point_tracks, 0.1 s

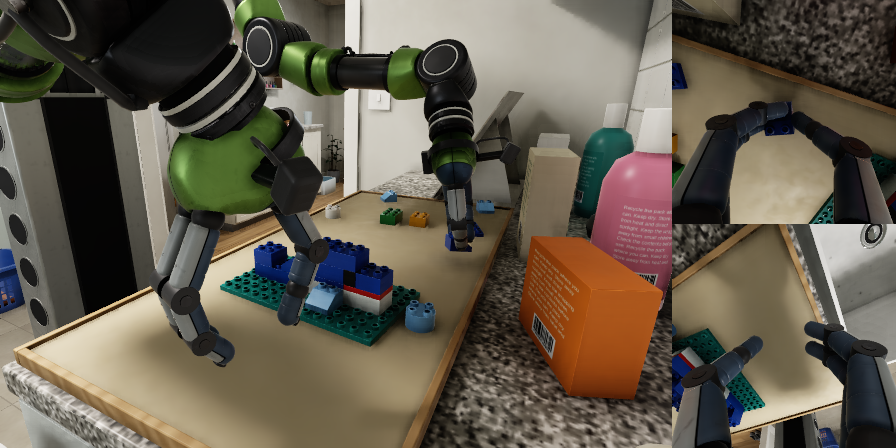R -61 71 293, 0 95 30, -77 19 -61, 43, tips 0 -31 145, 12 29 147, -12 30 146. L 184 19 587, 19 93 33, -27 37 -89, 13, tips 0 15 143, 12 -5 141, -12 -26 147. Base. Camera 251, 0 -95 -30
0: (240.2, 155.3, 0.257)
1: (288.2, 305.9, 0.312)
2: (210.4, 335.4, 0.273)
3: (0.000, -0.031, 0.145)
4: (0.012, 0.029, 0.147)
5: (-0.012, 0.030, 0.146)
10: (452.2, 155.6, 0.548)
11: (460.0, 240.2, 0.573)
12: (459.8, 231.2, 0.602)
13: (0.000, 0.015, 0.143)
14: (0.012, -0.005, 0.141)
15: (-0.012, -0.026, 0.147)
base: (0.000, 0.000, 0.000)

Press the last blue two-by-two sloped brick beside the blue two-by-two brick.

0: (240.2, 155.3, 0.257)
1: (288.3, 305.9, 0.312)
2: (210.3, 335.4, 0.273)
4: (0.012, 0.030, 0.147)
10: (438.6, 136.7, 0.516)
11: (447.3, 225.7, 0.545)
12: (449.0, 220.5, 0.562)
13: (0.000, 0.005, 0.140)
14: (0.012, -0.007, 0.143)
15: (-0.012, -0.008, 0.141)
